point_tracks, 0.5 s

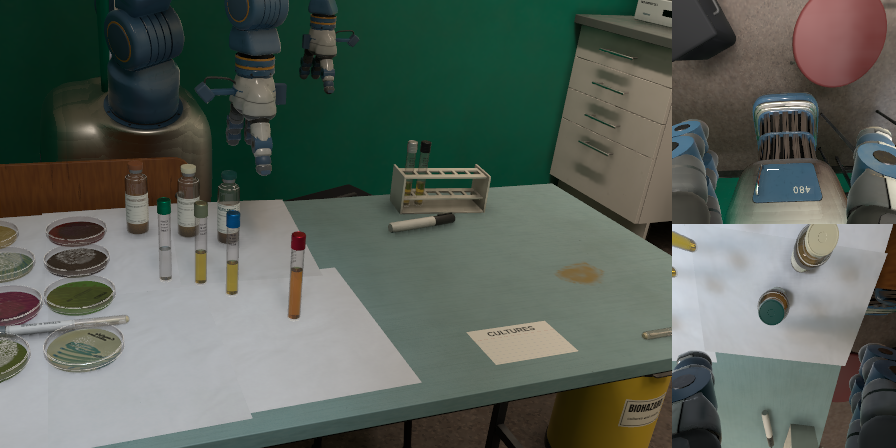R -132 -121 1112, -8 91 41, -34 -41 84, 115, tips 0 -72 116, 15 70 117, -15 70 117. L -40 -346 1674, -8 91 41, 34 41 -84, 115, tips 0 72 116, 15 -71 117, -15 -71 117. Camera 513, 8 -91 -41
0: (253.7, 70.4, 1.063)
1: (262.3, 160.6, 1.055)
2: (241.6, 133.2, 1.169)
3: (0.000, -0.072, 0.116)
4: (0.015, 0.070, 0.117)
5: (-0.015, 0.070, 0.117)
10: (321.7, 25.3, 1.625)
11: (327.6, 84.0, 1.617)
12: (309.4, 70.5, 1.731)
13: (0.000, 0.072, 0.116)
14: (0.015, -0.071, 0.117)
15: (-0.015, -0.071, 0.117)

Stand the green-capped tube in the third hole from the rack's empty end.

0: (253.5, 76.1, 1.067)
1: (262.0, 166.1, 1.060)
2: (241.5, 138.2, 1.173)
10: (321.5, 29.5, 1.629)
11: (327.4, 88.0, 1.621)
12: (309.2, 74.3, 1.735)
